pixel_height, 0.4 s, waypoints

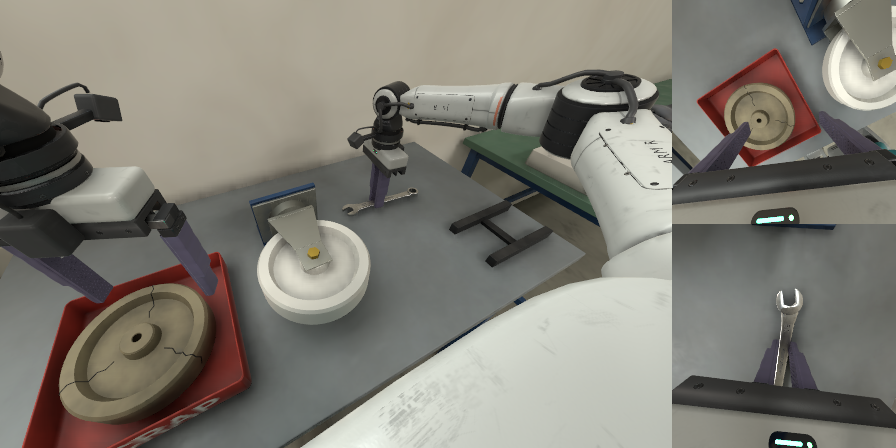R 113 432 518, 0 100 -1, -36 0 93, 20. L -238 283 162, 0 100 0, 100 0 8, 128. Base. Head -29 46. Camera 451, 0 71 70, 100 0 0

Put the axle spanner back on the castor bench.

R375200014500500500528 L154286168500501499500 B500500500
